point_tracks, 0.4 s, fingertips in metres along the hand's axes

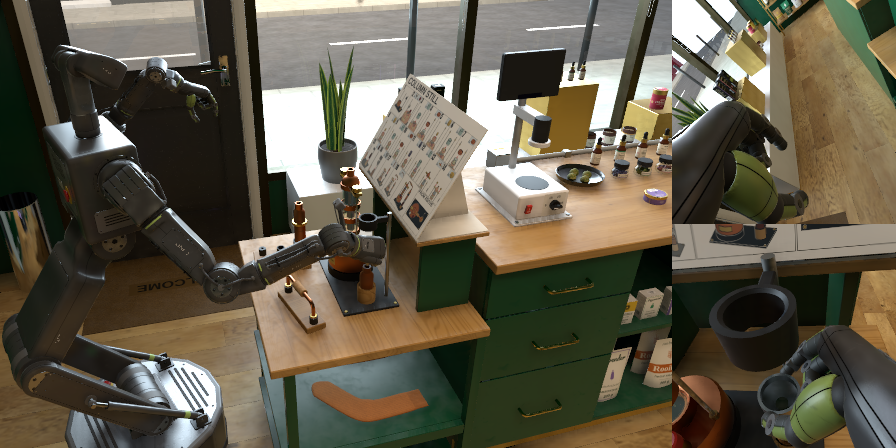R 91 79 1654, -4 30 95, 100 -3 5, 25, tips 14 19 124, 14 73 125, 6 45 63, -11 42 56, -22 42 51. L -448 -371 2023, 17 81 56, -89 37 -27, 31, tips 15 -15 124, 15 -78 125, 6 -43 74, -10 -40 66, -21 -39 59. Base. Camera 1074, -1 -86 -50
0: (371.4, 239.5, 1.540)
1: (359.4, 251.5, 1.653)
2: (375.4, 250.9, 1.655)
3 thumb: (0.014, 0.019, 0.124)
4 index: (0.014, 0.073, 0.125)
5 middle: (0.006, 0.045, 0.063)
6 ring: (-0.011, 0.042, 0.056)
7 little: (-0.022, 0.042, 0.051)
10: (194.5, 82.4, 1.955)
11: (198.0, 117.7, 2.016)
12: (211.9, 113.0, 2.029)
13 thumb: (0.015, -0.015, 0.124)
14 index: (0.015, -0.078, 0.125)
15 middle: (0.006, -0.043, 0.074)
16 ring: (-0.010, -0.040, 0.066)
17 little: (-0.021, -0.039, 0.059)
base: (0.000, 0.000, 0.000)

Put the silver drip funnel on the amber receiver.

0: (370.9, 239.4, 1.541)
1: (361.6, 251.2, 1.655)
2: (372.3, 250.8, 1.656)
3 thumb: (0.016, 0.039, 0.120)
4 index: (0.017, 0.053, 0.120)
5 middle: (0.006, 0.044, 0.063)
6 ring: (-0.011, 0.043, 0.056)
7 little: (-0.021, 0.041, 0.052)
10: (194.6, 82.5, 1.955)
11: (198.1, 117.7, 2.016)
12: (212.0, 113.0, 2.030)
14 index: (0.015, -0.079, 0.125)
15 middle: (0.006, -0.044, 0.073)
